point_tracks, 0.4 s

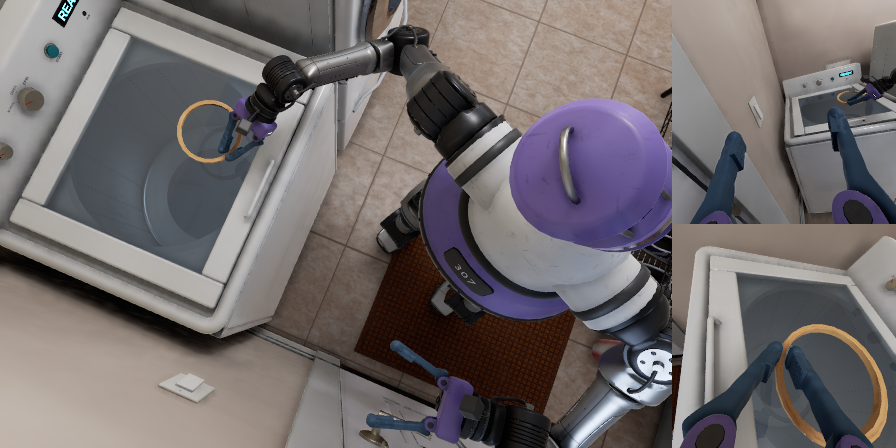R -233 -157 1052, -63 60 49, -68 -74 3, 6. L 77 244 743, -94 -31 16, 33 -93 13, 100. Camera 2039, 0 -15 -99
0: (258.4, 111.1, 0.994)
1: (231.6, 154.9, 1.052)
2: (223.5, 146.1, 1.053)
10: (462.1, 411.8, 0.724)
11: (397.6, 344.6, 0.751)
12: (372.7, 421.4, 0.735)

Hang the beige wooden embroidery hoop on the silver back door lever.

0: (275.3, 137.9, 0.989)
1: (255.2, 186.5, 1.044)
2: (247.1, 181.6, 1.043)
10: (462.1, 411.8, 0.724)
11: (397.6, 344.6, 0.751)
12: (372.6, 421.4, 0.735)
